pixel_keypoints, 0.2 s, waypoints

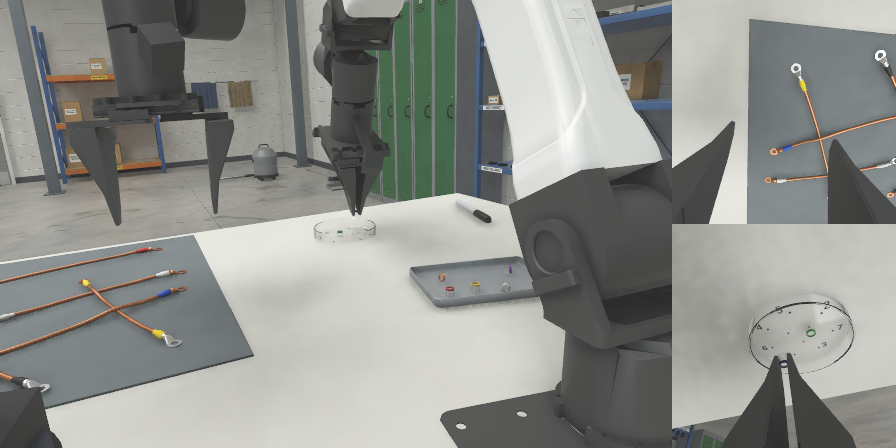R 29 -24 666, -4 83 56, -96 13 -26, 7. L -143 -16 397, 7 97 24, -96 13 -26, 75. Camera 1042, -6 -97 -26

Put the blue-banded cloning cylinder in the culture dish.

R524360512524476509511479511 L307247500
